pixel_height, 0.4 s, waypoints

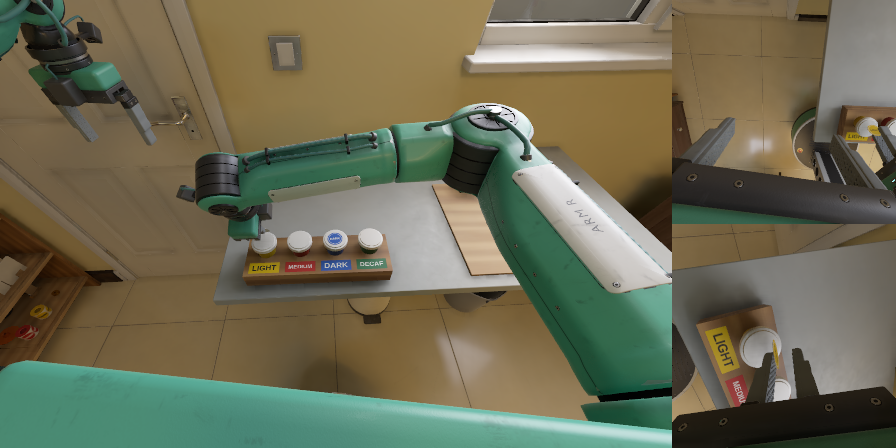R -170 444 378, -2 91 41, -4 -41 91, 20. L -415 271 452, 0 100 0, 100 0 -9, 110. Base. Camera 581, 0 76 65, 100 0 0

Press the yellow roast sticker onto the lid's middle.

R259224133500500500500 L118135310500500500500
